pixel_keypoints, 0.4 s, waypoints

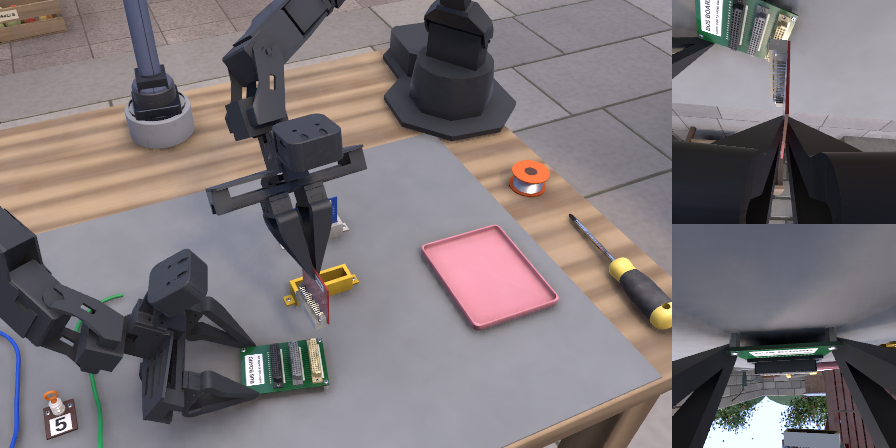R -93 150 669, 81 34 48, -14 -68 72, 59. L -22 42 617, 27 95 16, 90 -30 32, 0. Camera 583, 0 -73 -68

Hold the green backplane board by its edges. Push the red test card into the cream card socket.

R302668500413754506409671495 L460408499485590490469595497
